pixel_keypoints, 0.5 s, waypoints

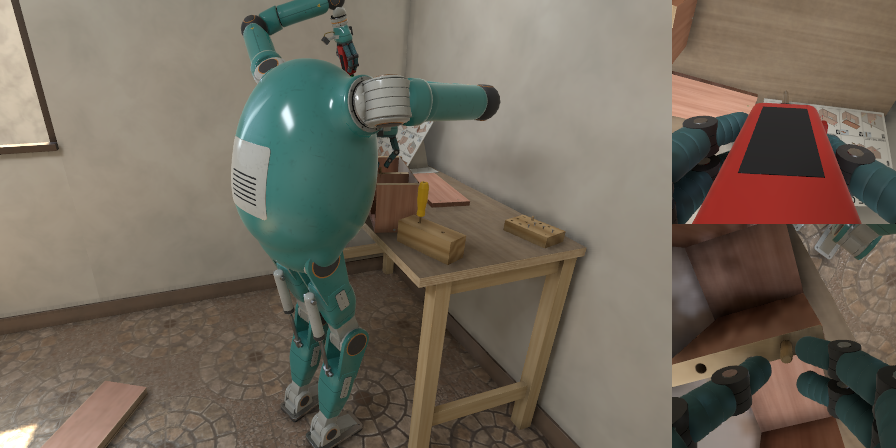R 150 -200 1357, -1 91 41, -98 -8 16, 14, tips 0 -16 145, 12 15 147, -12 15 146. L 47 -597 1565, 22 78 59, -46 -45 77, 35, tips 0 26 144, 12 -26 146, -12 -26 146. Base. Camera 1325, 1 -91 -41

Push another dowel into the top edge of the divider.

R546347497550402501537403492t500499501i500500500m500500500 L505213499509262496514265503t500457476i500540480m500540480 B500500500
